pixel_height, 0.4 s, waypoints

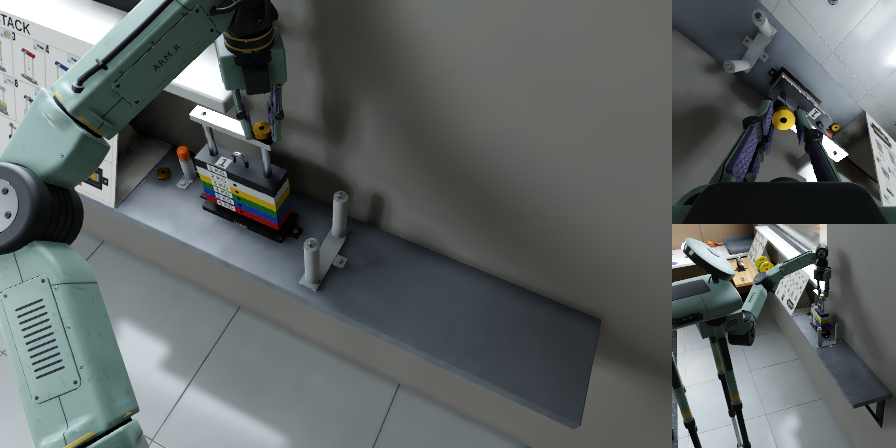R -101 541 549, 0 100 0, -97 0 -24, 27. Base. Camera 806, 2 83 56, 100 -2 0

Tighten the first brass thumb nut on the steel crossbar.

R260125264501398501510 B500500500
